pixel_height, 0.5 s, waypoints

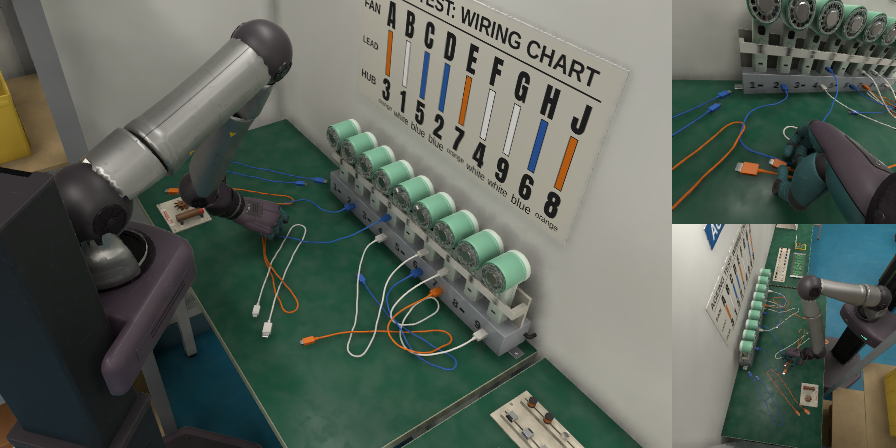R -149 888 1013, 2 91 42, 100 0 -4, 4, tips 17 33 107, 18 61 108, 6 43 74, -10 40 66, -22 39 59. Base. Camera 901, 1 66 75, 100 -1 0

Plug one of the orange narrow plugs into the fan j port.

R266226006500500500499t500501500i500499500m500500500r500500499l501500500 B500500500
